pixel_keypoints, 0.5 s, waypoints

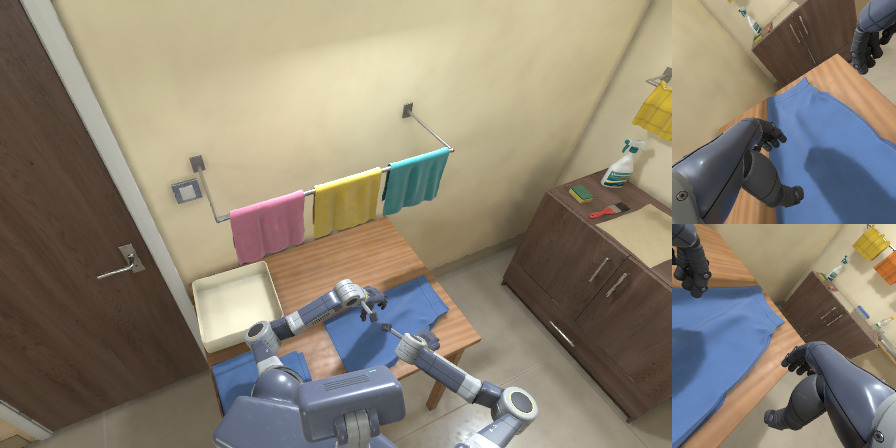R 278 427 1346, 1 69 73, 68 -54 50, 69, tips 15 5 124, 21 89 126, 4 89 126, -13 90 121, -28 91 109. L 134 319 1443, 1 69 72, -79 44 -42, 70, tips 15 -4 124, 21 -89 125, 4 -89 125, -13 -90 122, -28 -92 108. Base. Camera 2159, 0 -70 -72

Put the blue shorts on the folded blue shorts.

R567658555555693556571673546t500500500i500500500m500499500r500500500l500500500 L536592568525623572544613558t500500500i500500500m500500500r500500500l500501500 B500500500
